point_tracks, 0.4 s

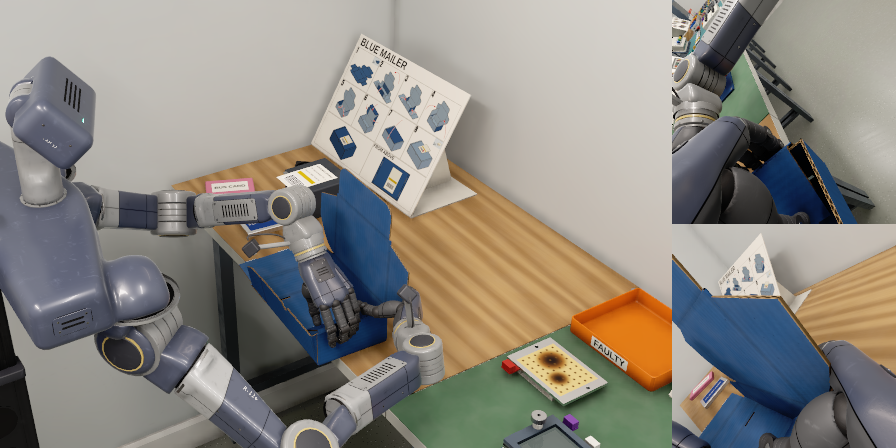R 67 136 1913, -73 -14 67, 66 -40 64, 47, tips 15 16 124, 21 78 126, 4 78 125, -13 78 122, -27 80 109. L -19 193 1883, 9 83 55, -48 -44 76, 52, tips 15 -13 124, 21 -80 125, 4 -80 125, -12 -81 122, -28 -83 109. Base. Camera 1221, 0 -85 -53
0: (421.9, 308.8, 1.832)
1: (359.3, 304.5, 1.891)
2: (382.3, 288.5, 1.934)
3: (0.015, 0.016, 0.124)
4: (0.021, 0.078, 0.126)
5: (0.004, 0.078, 0.125)
6: (-0.013, 0.078, 0.122)
7: (-0.027, 0.080, 0.109)
10: (318.0, 275.7, 1.818)
11: (315.5, 318.6, 1.910)
12: (334.2, 339.2, 1.856)
13: (0.015, -0.013, 0.124)
14: (0.021, -0.080, 0.125)
15: (0.004, -0.080, 0.125)
16: (-0.012, -0.081, 0.122)
17: (-0.028, -0.083, 0.109)
base: (0.000, 0.000, 0.000)

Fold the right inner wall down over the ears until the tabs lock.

0: (422.2, 309.3, 1.832)
1: (359.5, 305.0, 1.891)
2: (382.7, 288.8, 1.934)
6: (-0.013, 0.078, 0.121)
10: (319.2, 277.2, 1.819)
11: (317.2, 320.7, 1.910)
12: (335.4, 340.6, 1.857)
14: (0.021, -0.078, 0.125)
15: (0.004, -0.078, 0.125)
16: (-0.013, -0.079, 0.122)
